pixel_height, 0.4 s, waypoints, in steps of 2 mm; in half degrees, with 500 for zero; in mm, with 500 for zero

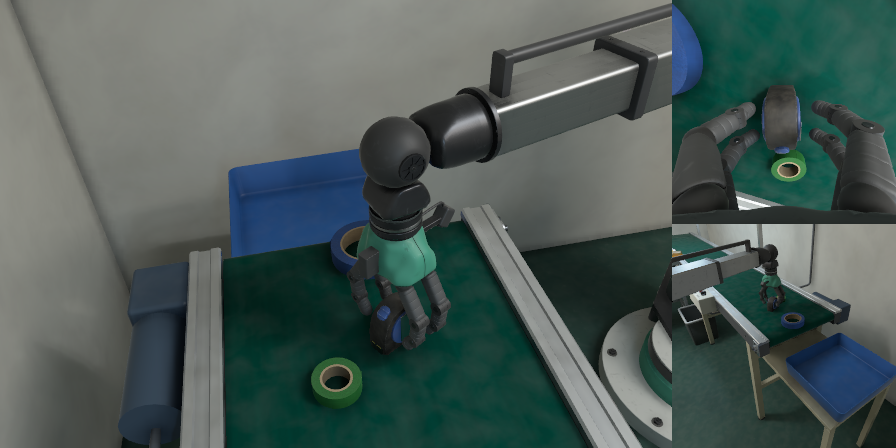R 37 571 526, 0 100 0, 64 0 -77, 62, tips 18 -39 146, 18 39 146, -18 39 146, -18 -39 146. Camera 1353, -5 62 78, 100 7 0

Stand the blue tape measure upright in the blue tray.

R395314391500500500463t500521500i500480500m500480500r500520500
